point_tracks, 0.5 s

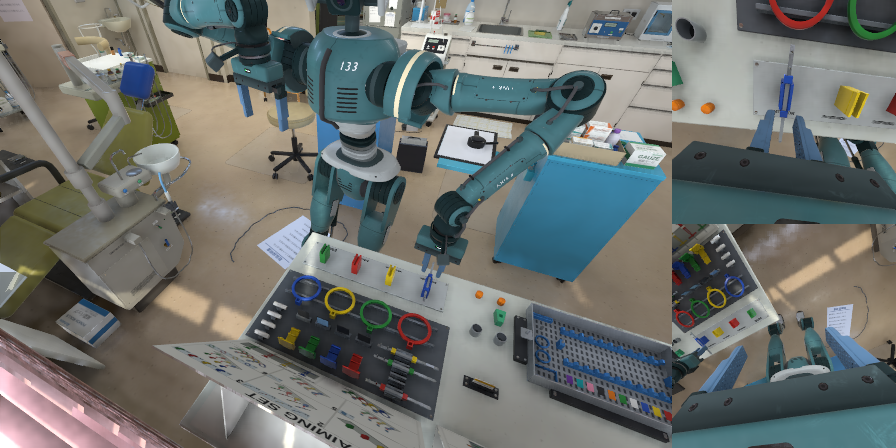R -163 -245 704, 0 73 69, -78 -43 46, 110. L 252 120 804, 0 73 68, -87 -34 36, 27. Base. Camera 1533, 0 -73 -69
0: (254.6, 59.7, 0.622)
1: (284.1, 124.6, 0.675)
2: (246.0, 109.4, 0.734)
10: (442.1, 236.4, 0.722)
11: (422.4, 265.1, 0.812)
12: (439.9, 272.1, 0.795)
base: (0.000, 0.000, 0.000)

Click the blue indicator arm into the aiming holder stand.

0: (254.6, 59.8, 0.622)
1: (284.1, 124.7, 0.675)
2: (246.0, 109.5, 0.734)
10: (441.4, 239.7, 0.708)
11: (425.3, 262.9, 0.812)
12: (435.5, 281.3, 0.769)
